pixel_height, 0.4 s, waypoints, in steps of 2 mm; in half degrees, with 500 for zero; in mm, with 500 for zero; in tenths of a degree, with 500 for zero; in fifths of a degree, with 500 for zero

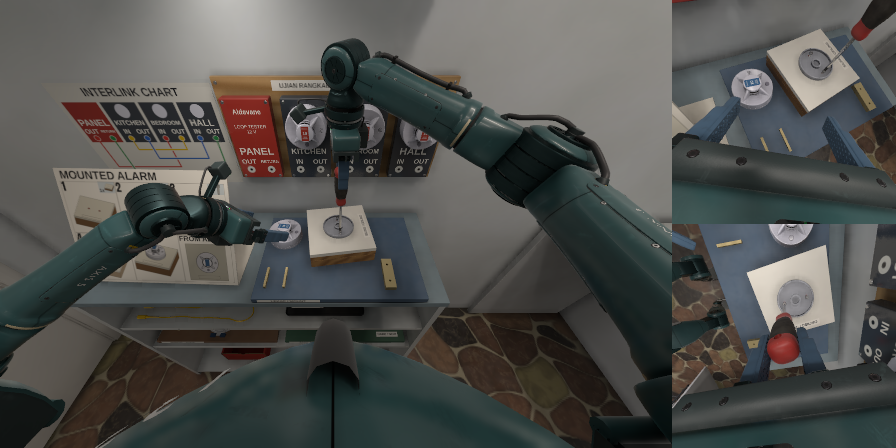R 14 280 424, -1 100 3, -7 -3 100, 33. L -159 356 351, 42 71 57, 81 -2 -58, 105. Base. Head -1 45. Camera 1349, 0 71 71, 100 0 0

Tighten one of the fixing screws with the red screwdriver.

R341177535500393496467 L263224497501501500500 B500500500
